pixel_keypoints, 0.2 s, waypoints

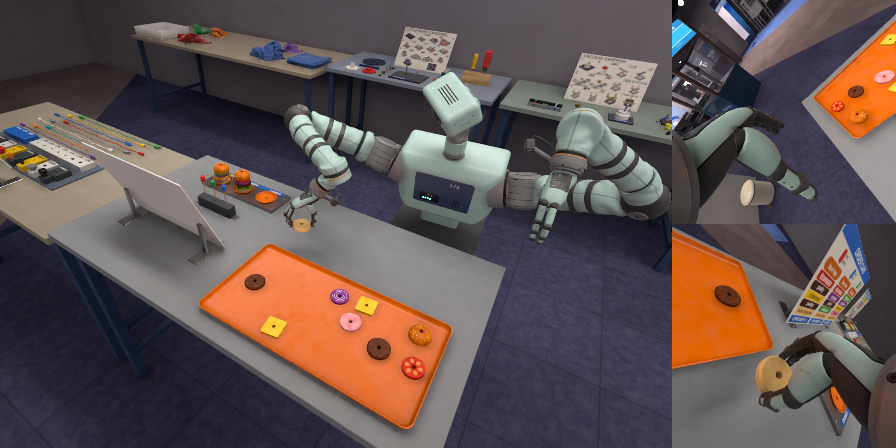R -105 -2 1131, -5 80 59, -100 -2 -5, 51, tips 13 7 104, 18 71 106, 3 71 105. L 421 1 773, -4 79 61, 45 -53 72, 81, tips 13 10 103, 18 -89 104, 3 -90 105. Base. Camera 782, 4 -79 -61

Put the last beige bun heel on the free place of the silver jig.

R455435528465486525446483530t500504500i500497500m500498500 L722424500700481500697519500 B500500500
